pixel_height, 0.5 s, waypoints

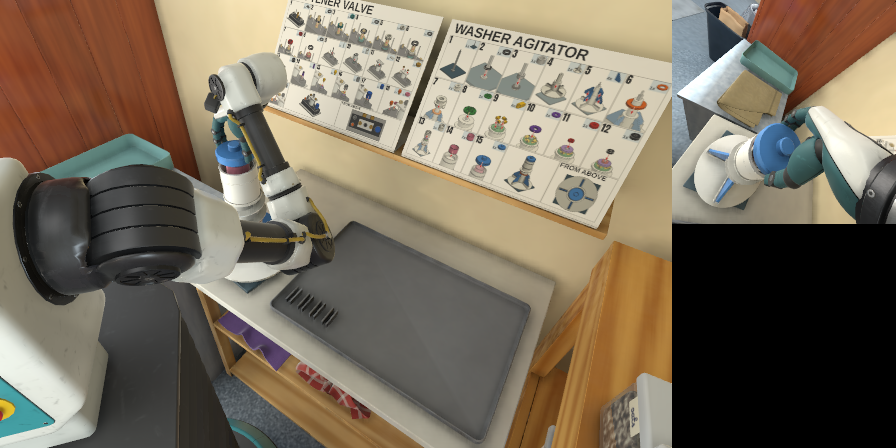R -215 467 738, -1 100 -1, -75 0 66, 79, tips 16 1 125, 25 94 125, 6 95 125, -10 43 56, -22 42 51. Base. Camera 820, 2 68 73, 100 -3 0

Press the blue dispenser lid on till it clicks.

R235153342500500500485t503550491i497473500m500474496r500500500l501499500 B500500500
